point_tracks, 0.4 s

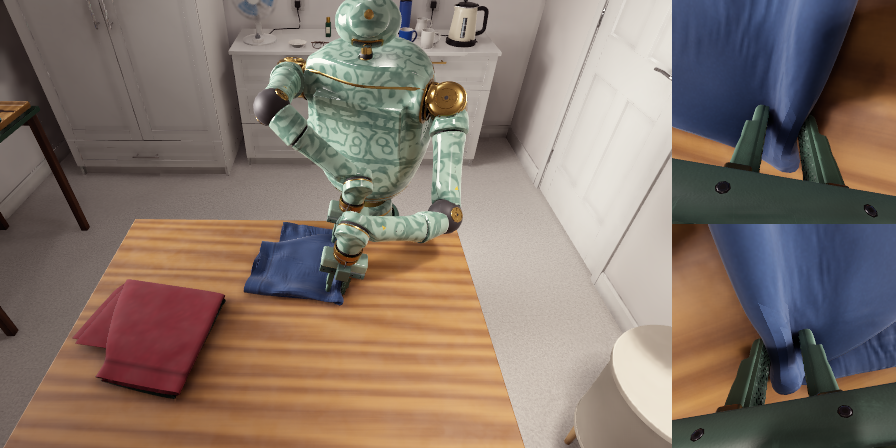R 14 45 1269, -21 74 64, -98 -21 -8, 28. L 0 166 1124, -20 73 65, 98 20 7, 28. Base. Camera 866, 0 -77 -64
0: (349.0, 207.2, 1.192)
1: (347.6, 239.9, 1.271)
2: (331.8, 236.6, 1.267)
10: (345.0, 255.1, 1.046)
11: (343.9, 288.4, 1.126)
12: (326.0, 284.9, 1.122)
base: (0.000, 0.000, 0.000)

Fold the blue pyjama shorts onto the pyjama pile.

0: (346.5, 208.3, 1.193)
1: (342.9, 240.3, 1.272)
2: (331.6, 237.8, 1.269)
10: (342.8, 256.0, 1.048)
11: (339.1, 288.6, 1.127)
12: (326.5, 286.1, 1.125)
